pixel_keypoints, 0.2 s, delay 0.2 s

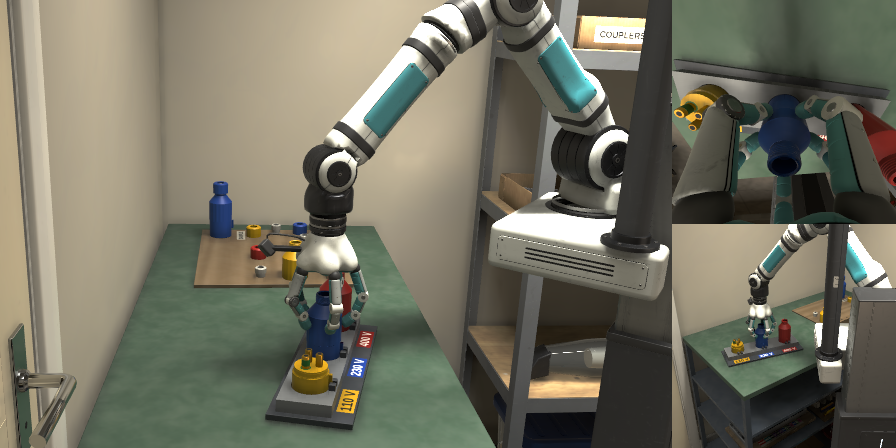R -19 155 1222, -4 96 27, 82 -13 56, 55, tips 0 -35 146, 34 -11 146, 21 29 146, -21 28 146, -33 -11 146. Base. Camera 581, 4 -96 -27

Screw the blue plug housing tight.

R491535500468645498507631501t500498500i502499500m501502500r500502500l499500500 B500500500
